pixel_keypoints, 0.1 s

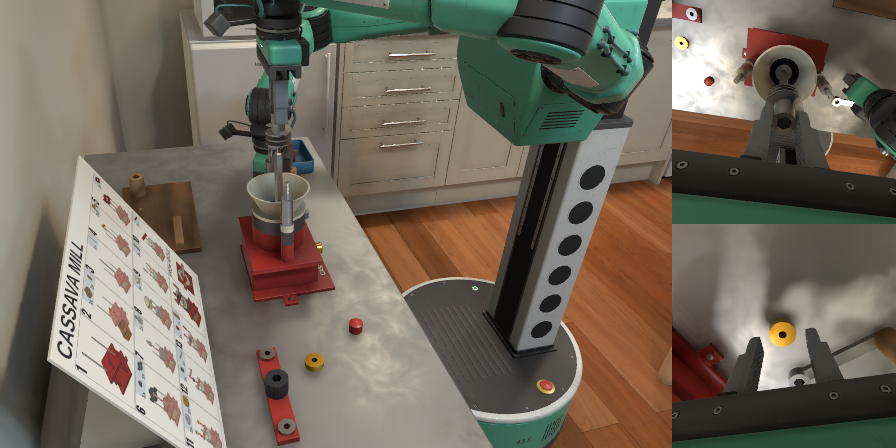R -140 -52 1190, -6 83 55, 9 -55 83, 43. L -91 -176 884, -5 83 55, -28 -54 79, 22. Camera 655, 5 -83 -55

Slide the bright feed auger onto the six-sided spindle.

R433386500 L440229507440340497443347516
